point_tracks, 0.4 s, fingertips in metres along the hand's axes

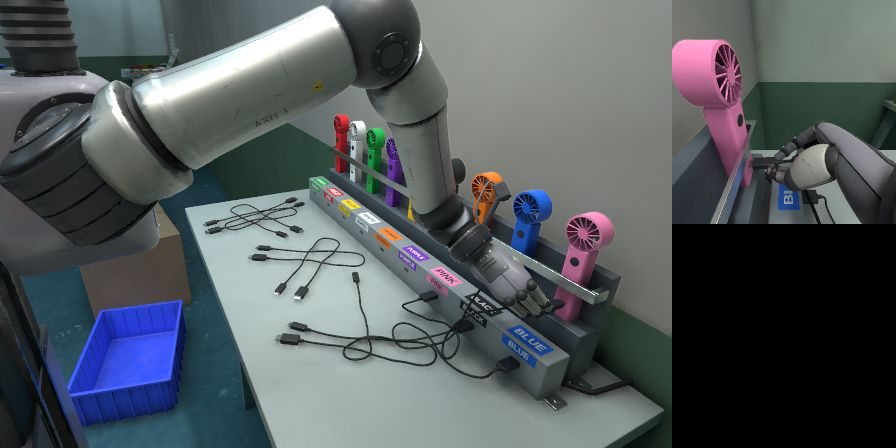R 290 113 574, 73 59 34, 7 43 -90, 1, tips 13 30 104, 13 50 105, 5 37 61, -8 34 55. Base. Camera 1269, 1 -90 -43
0: (490.9, 255.1, 0.533)
1: (538.9, 299.2, 0.583)
2: (546.7, 308.3, 0.564)
3 thumb: (0.013, 0.030, 0.104)
4 index: (0.013, 0.050, 0.105)
5 middle: (0.005, 0.037, 0.061)
6 ring: (-0.008, 0.034, 0.055)
base: (0.000, 0.000, 0.000)

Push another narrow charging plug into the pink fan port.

0: (491.1, 255.0, 0.533)
1: (539.2, 299.2, 0.583)
2: (546.7, 308.0, 0.565)
3 thumb: (0.013, 0.037, 0.102)
4 index: (0.014, 0.042, 0.103)
5 middle: (0.005, 0.037, 0.057)
6 ring: (-0.008, 0.034, 0.051)
